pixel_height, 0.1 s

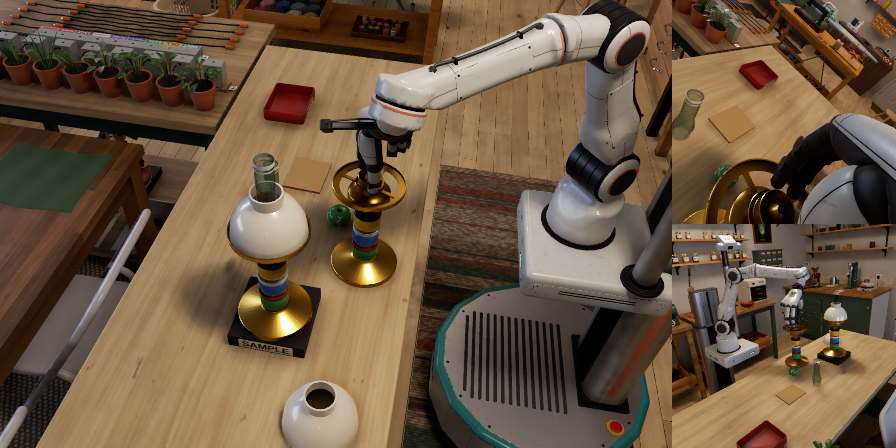R 85 786 923, 1 100 0, -3 0 100, 54, tips 21 29 177, 34 104 178, 9 105 178, -14 59 84, -31 57 77. Base. Camera 1052, 1 71 71, 100 -2 0

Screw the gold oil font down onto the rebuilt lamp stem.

R370173266500482500501t500500500i500500500m500499500r500498508l500499503 B500500500
